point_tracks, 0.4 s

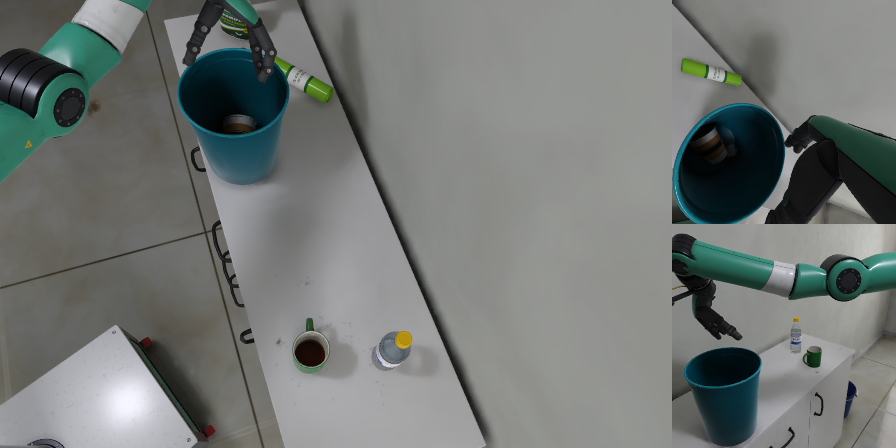R -218 -319 992, -27 82 51, 92 5 40, 119, tips 21 -13 152, 30 130 154, 6 130 155. Camera 1161, 9 -41 -91
0: (235.7, 0.4, 0.931)
1: (189.8, 56.7, 0.964)
2: (259.7, 69.4, 1.019)
3: (0.021, -0.013, 0.152)
4: (0.030, 0.130, 0.154)
5: (0.006, 0.130, 0.155)

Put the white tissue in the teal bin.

done
